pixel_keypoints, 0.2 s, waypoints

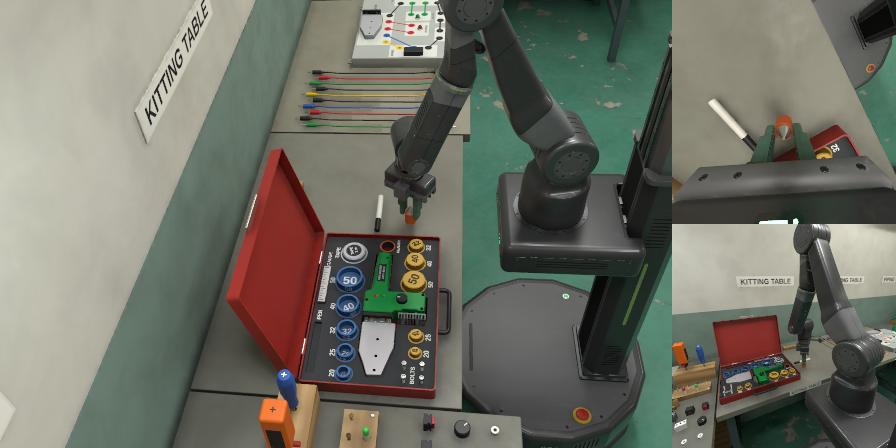R 176 -31 1584, 8 68 72, 79 39 -46, 26. Base. Camera 1191, -9 -69 -72

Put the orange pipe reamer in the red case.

R569411479563464478577473481 B500500500
